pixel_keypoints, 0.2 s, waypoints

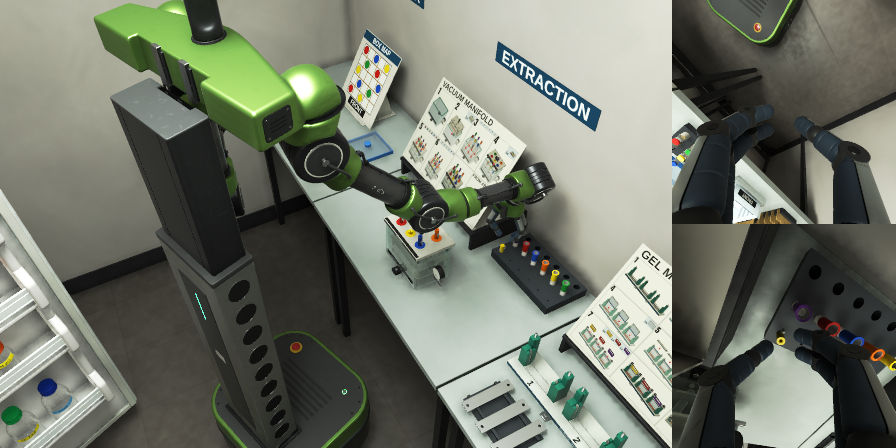R 500 29 1688, 15 73 67, 85 25 -46, 22, tips 0 -20 146, 12 19 146, -12 19 147. L -407 -200 1938, 20 72 67, -94 -5 34, 22, tips 0 20 146, 12 -19 146, -12 -18 146. Base. Camera 2148, -7 -70 -71

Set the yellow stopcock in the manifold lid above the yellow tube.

R668474506661516504672521507t500500500i500499500m500500500 L367367500373410501386410499t500500500i500500500m500500500
